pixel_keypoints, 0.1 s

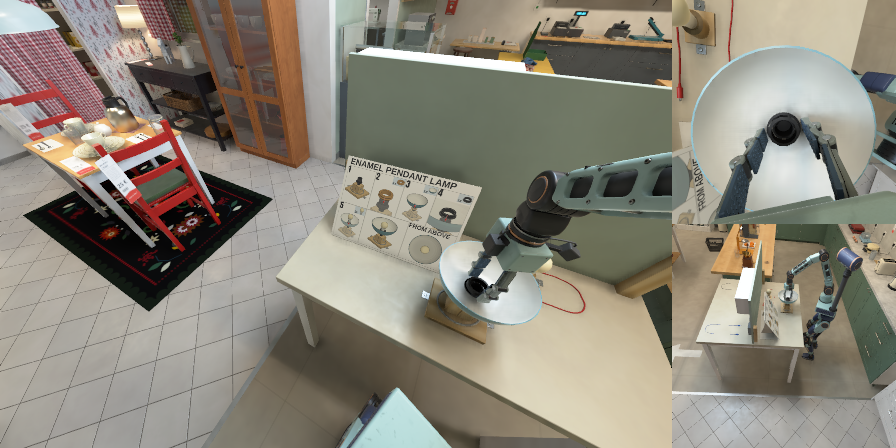R 362 148 559, 0 70 71, -10 71 -70, 61. Base. Head 48 47. Camera 669, 0 -68 -73

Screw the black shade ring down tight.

R670545496632567497656609505 B500500500 E500500
